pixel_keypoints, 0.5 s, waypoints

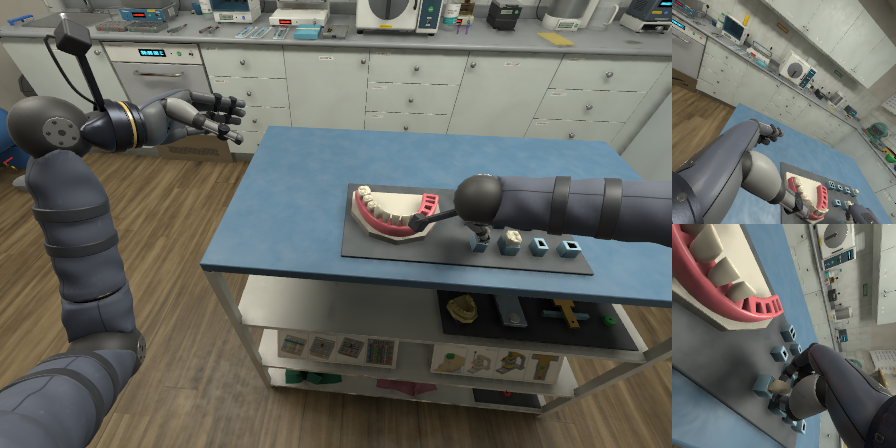R 306 17 631, 51 63 58, 10 -72 69, 6, tips 15 31 124, 15 62 125, 6 43 70, -10 40 62, -21 40 56. L -159 -165 484, 92 12 36, 20 67 -72, 96, tips 15 12 123, 21 -106 124, 4 -106 125, -13 -107 122, -28 -104 102. Camera 524, 0 -69 -72

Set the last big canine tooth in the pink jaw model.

R635406406651478426648467421t501510497i501490497m500500496r500500496l500501497 L315315499
